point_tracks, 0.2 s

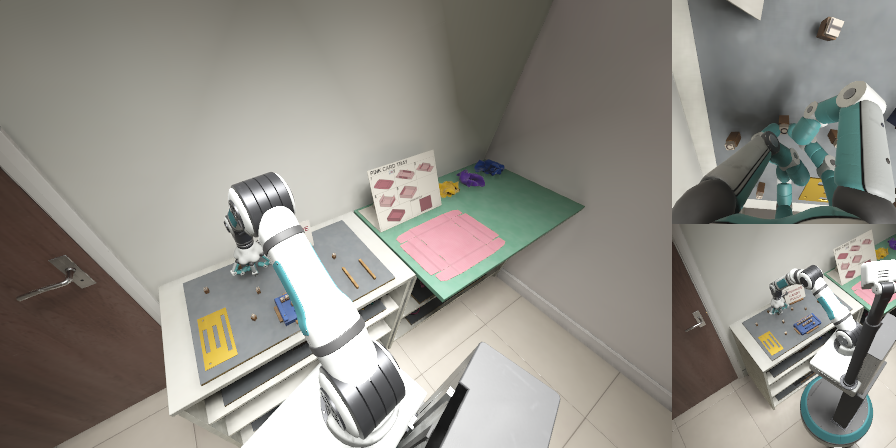R -322 181 993, 0 74 67, -22 65 -72, 28, tips 0 28 100, 25 -8 109, 8 9 146, -16 22 108, -11 -5 146. Base. Camera 854, 0 -74 -68
0: (246.6, 248.2, 0.912)
1: (256.4, 263.9, 1.011)
2: (250.9, 273.5, 0.976)
3: (0.000, 0.028, 0.100)
4: (0.025, -0.008, 0.109)
5: (0.008, 0.009, 0.146)
6: (-0.016, 0.022, 0.108)
7: (-0.011, -0.005, 0.146)
base: (0.000, 0.000, 0.000)

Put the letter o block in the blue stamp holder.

0: (247.6, 244.0, 0.883)
1: (257.0, 261.8, 0.977)
2: (252.8, 268.6, 0.953)
4: (0.026, -0.008, 0.109)
5: (0.001, 0.003, 0.142)
6: (-0.016, 0.022, 0.109)
7: (-0.003, -0.001, 0.142)
